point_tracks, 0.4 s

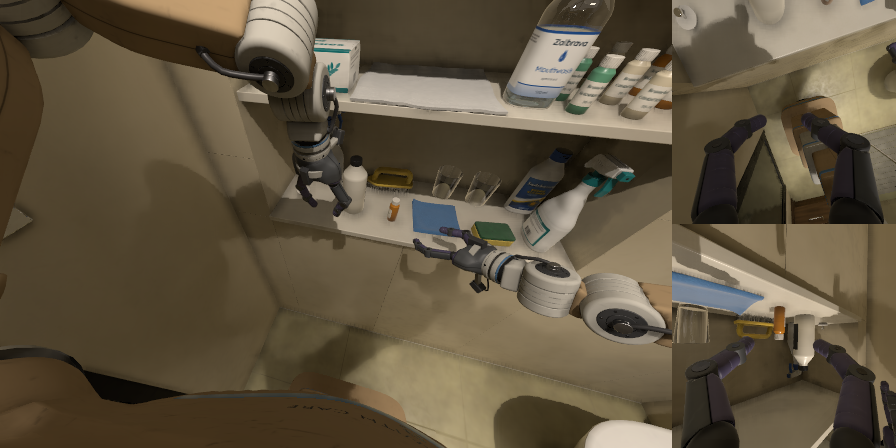R 239 31 559, -41 -30 86, -89 33 -31, 69, tips 0 -43 146, 0 43 147. L -24 -38 482, 9 55 83, 87 37 -33, 40, tips 0 28 146, 0 -28 147. Camera 523, 0 -67 -74
0: (476.6, 256.1, 0.456)
1: (444.1, 229.5, 0.573)
2: (416.8, 241.9, 0.546)
3: (0.000, -0.043, 0.146)
4: (0.000, 0.043, 0.147)
10: (314.7, 162.3, 0.382)
11: (335.9, 210.2, 0.472)
12: (312.0, 200.7, 0.492)
13: (0.000, 0.028, 0.146)
14: (0.000, -0.028, 0.147)

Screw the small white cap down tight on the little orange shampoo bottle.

done
